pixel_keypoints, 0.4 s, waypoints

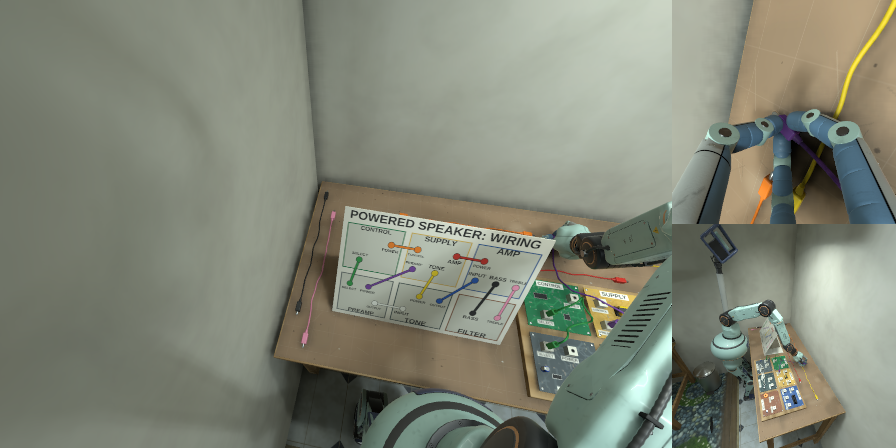R 656 40 849, 29 -8 96, -34 93 18, 8, tips 0 -10 146, 12 5 146, -12 5 146. Base. Camera 754, 0 -54 -84

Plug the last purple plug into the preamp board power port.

R751521454727509463725519460t500509496i482493490m518493490
